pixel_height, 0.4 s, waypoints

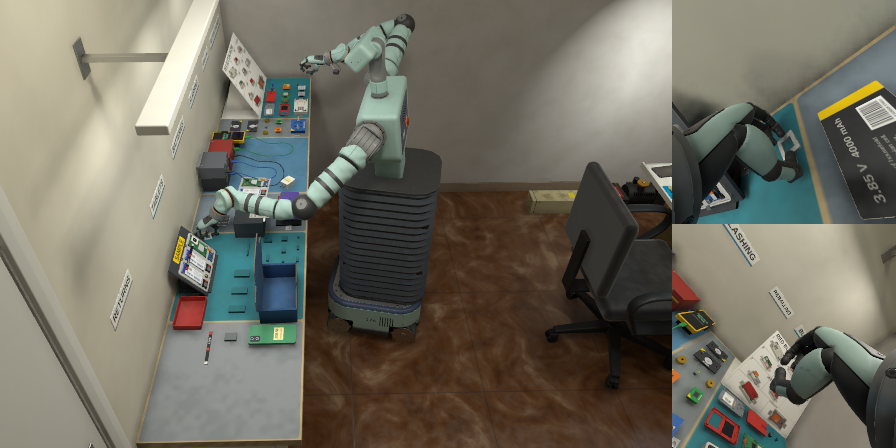R -144 1179 2369, -54 83 15, -84 -55 -1, 0, tips 15 30 90, 15 49 92, 6 37 63. L -488 1451 1560, 0 100 0, 94 0 33, 14, tips 14 -20 91, 15 -57 92, 5 -36 62. Base. Camera 1450, 0 66 75, 100 0 0

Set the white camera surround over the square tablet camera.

R304072270500500500499t500500500i501501499m500500500 L207236001500499500497t500498498i500504498m501500497 B500500500
